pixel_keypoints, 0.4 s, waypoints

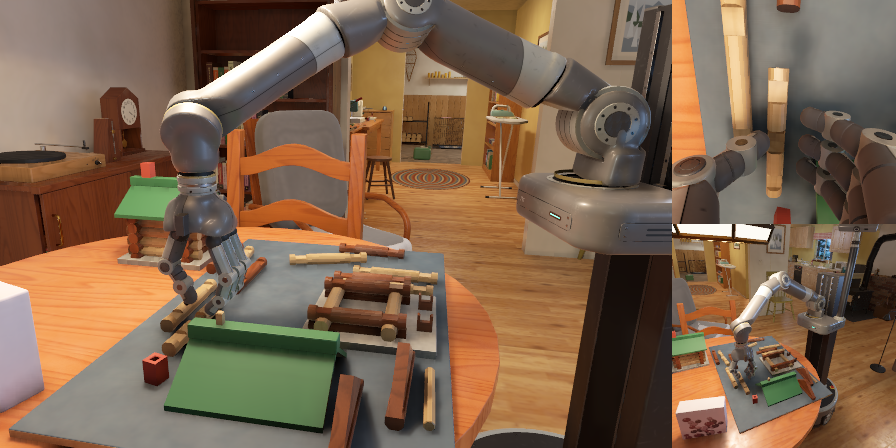R -221 117 812, -1 96 27, 98 6 -18, 30, tips 0 -27 176, 30 25 178, 0 26 178, -30 25 178. Base. Camera 404, 2 -96 -27

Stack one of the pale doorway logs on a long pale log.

R367524507356622507386627506t500500500i500500500m500499500r500500500 B500500500
